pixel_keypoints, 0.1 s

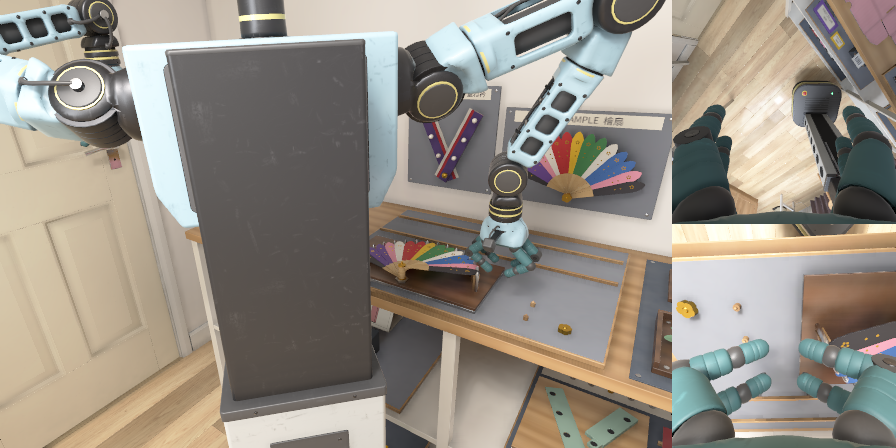R 341 100 877, 13 86 49, -79 -21 58, 24, tips 19 -20 109, 19 20 109, -19 20 109, -19 -20 109. L -440 -182 873, 5 92 39, 98 -11 13, 112, tips 19 66 131, 19 -66 131, -19 -66 131, -19 66 131. Base. Camera 1322, -5 -92 -40

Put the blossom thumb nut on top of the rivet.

R705508449711594446682587441t500500500i500500500m500500500r500500500 B500500500
